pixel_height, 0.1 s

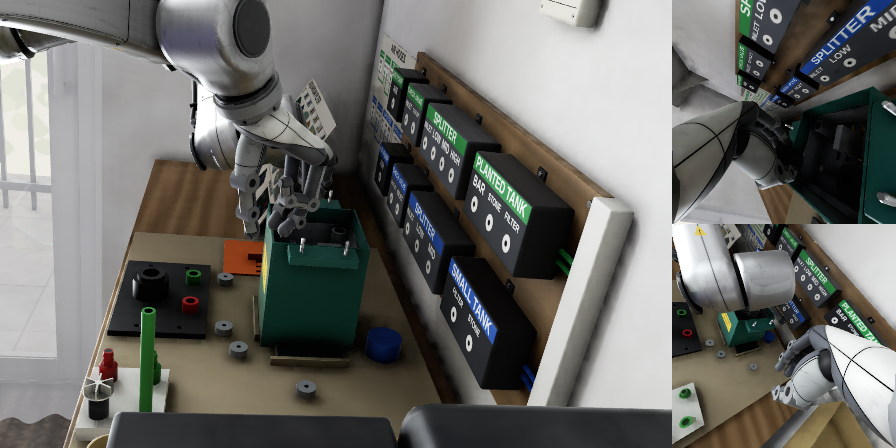R -33 308 672, -6 100 -5, 73 8 67, 22, tips 15 32 134, 26 70 135, 7 70 135, -11 44 71. L -1 398 977, -17 88 45, -58 28 -76, 29, tips 15 -26 134, 26 -68 135, 7 -74 135, -11 -47 60. Base. Camera 623, 6 40 91, 99 -14 0

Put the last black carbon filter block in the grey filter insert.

R266222315500500500499t500500500m500499500r500500500 L298202218500501500485t498483496i498506499m500507498r500501500 B500500500
